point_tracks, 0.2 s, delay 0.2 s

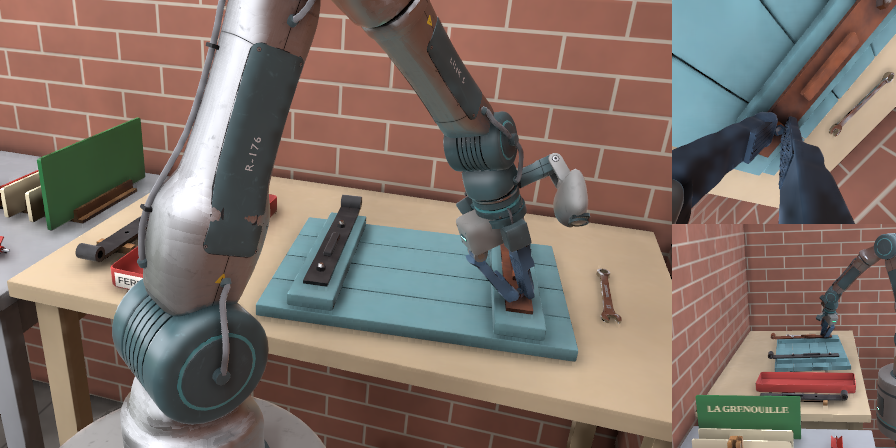R 275 96 945, 35 82 46, 91 -42 5, 10. Base. Camera 518, 4 -91 -41
0: (502.3, 221.6, 0.890)
1: (511.7, 292.2, 0.945)
2: (530.0, 283.6, 0.946)
base: (0.000, 0.000, 0.000)

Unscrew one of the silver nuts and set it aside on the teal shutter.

0: (503.9, 226.7, 0.887)
1: (511.5, 295.6, 0.946)
2: (528.6, 285.7, 0.951)
